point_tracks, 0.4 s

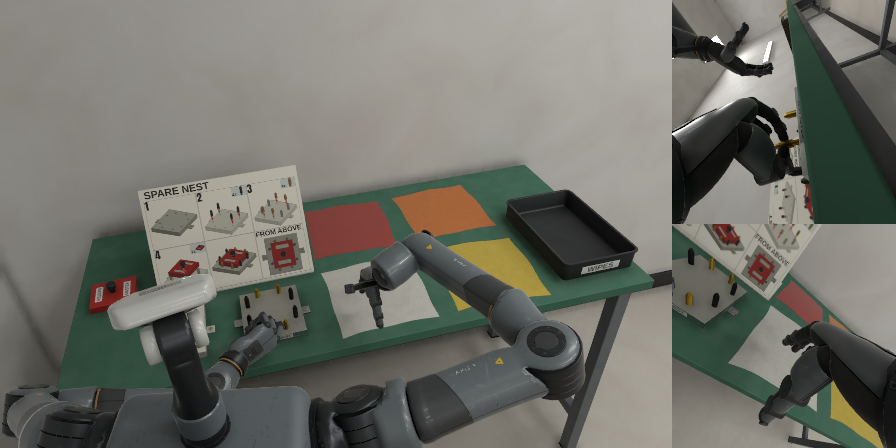R 86 186 1217, 6 82 57, -19 -56 81, 96, tips 17 -13 122, 29 106 123, 6 107 125, -18 107 121. L -177 235 1262, -14 -41 90, -91 41 5, 0, tips 18 -34 107, 25 -56 109, 6 -45 65, -13 -42 58. Base. Camera 1778, -6 -82 -58
0: (371.2, 263.3, 1.149)
1: (378.6, 321.1, 1.170)
2: (366.2, 287.0, 1.264)
3: (0.017, -0.013, 0.122)
4: (0.029, 0.106, 0.123)
5: (0.006, 0.107, 0.125)
6: (-0.018, 0.107, 0.121)
10: (261.7, 352.4, 1.153)
11: (257.5, 322.6, 1.262)
12: (265.0, 319.3, 1.261)
13: (0.018, -0.034, 0.107)
14: (0.025, -0.056, 0.109)
15: (0.006, -0.045, 0.065)
16: (-0.013, -0.042, 0.058)
base: (0.000, 0.000, 0.000)

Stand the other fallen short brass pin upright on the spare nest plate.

0: (371.2, 263.3, 1.148)
1: (378.6, 321.1, 1.170)
2: (366.2, 287.0, 1.264)
10: (262.1, 354.0, 1.157)
11: (257.8, 324.1, 1.266)
12: (265.3, 320.7, 1.265)
13: (0.019, -0.038, 0.106)
14: (0.024, -0.053, 0.107)
16: (-0.013, -0.041, 0.059)
